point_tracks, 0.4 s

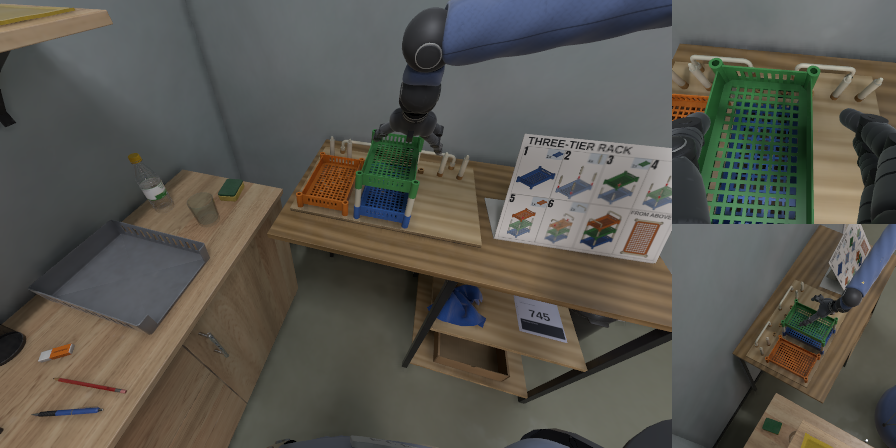R 210 -243 797, 17 7 98, 97 18 -18, 148, tips 0 -91 176, 15 69 178, -15 90 178. Base. Camera 630, 0 -69 -72
0: (411.2, 122.1, 0.679)
1: (378.3, 136.2, 0.812)
2: (436.8, 143.6, 0.782)
3: (0.000, -0.091, 0.176)
4: (0.015, 0.069, 0.178)
5: (-0.015, 0.090, 0.178)
base: (0.000, 0.000, 0.000)

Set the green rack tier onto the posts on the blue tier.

0: (436.6, 115.6, 0.684)
1: (400.5, 128.7, 0.815)
2: (456.6, 134.7, 0.789)
3: (0.000, -0.092, 0.177)
4: (0.015, 0.051, 0.178)
5: (-0.015, 0.090, 0.179)
base: (0.000, 0.000, 0.001)
